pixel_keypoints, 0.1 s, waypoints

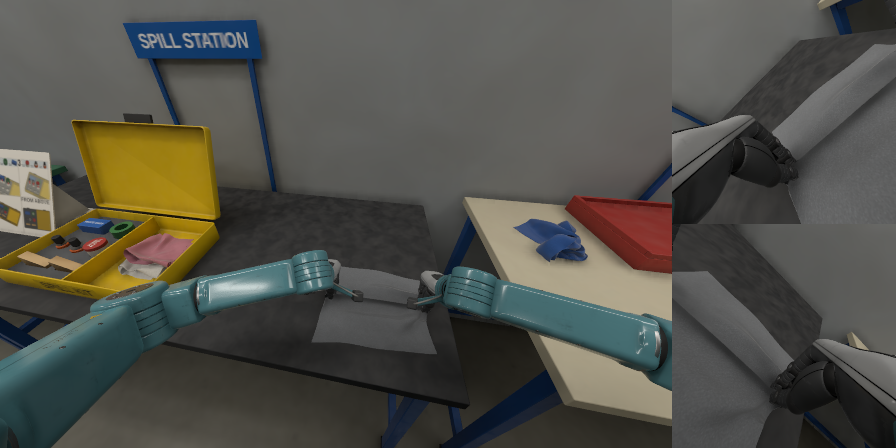R 224 205 571, 0 80 60, 16 -59 79, 0, tips 15 38 125, 22 49 125, 4 48 124. L -12 182 598, 0 80 60, -15 59 -79, 0, tips 15 -39 125, 21 -52 126, 5 -48 126. Base. Camera 530, 0 -80 -60

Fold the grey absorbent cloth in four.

R603558465590613469588603470t504534483i496478489m501492495 L494540467t504464482i498522489m500513493 B500500500
